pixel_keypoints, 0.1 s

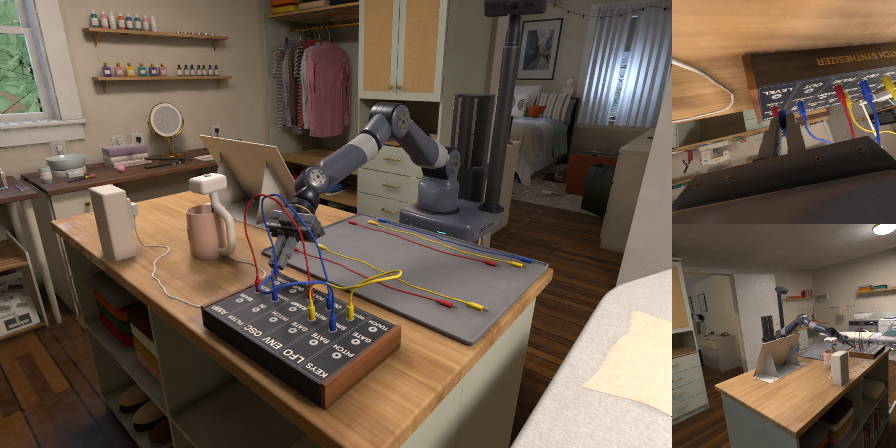R -125 83 884, -30 81 -51, 93 11 -36, 11. Base. Camera 470, -1 -94 -34

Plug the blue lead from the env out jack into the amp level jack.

R460491501437556499446559503 B500500500
